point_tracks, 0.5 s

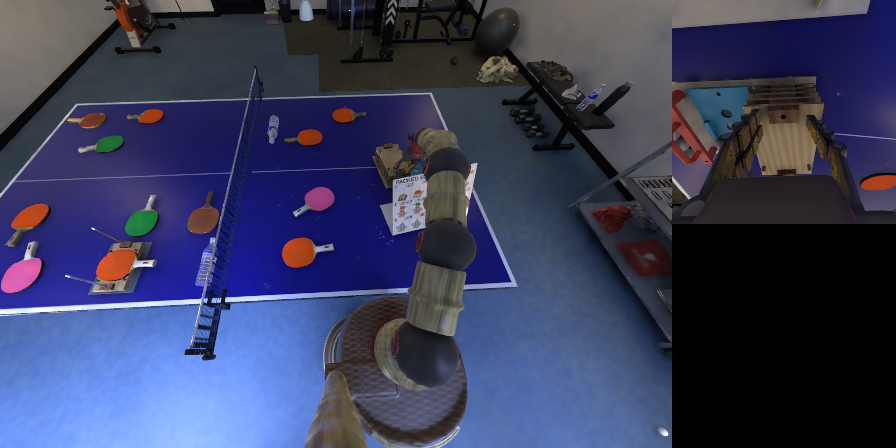R 357 -303 1203, -7 20 98, -97 20 -11, 68. Base. Head -3 60. Camera 1038, 0 -49 -87
0: (410.3, 155.5, 1.086)
1: (409.1, 165.2, 1.208)
2: (393.7, 168.0, 1.199)
base: (0.000, 0.000, 0.000)
head: (-0.050, 1.052)

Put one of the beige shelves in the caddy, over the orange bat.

0: (409.5, 157.4, 1.097)
1: (408.4, 166.8, 1.219)
2: (393.2, 169.6, 1.209)
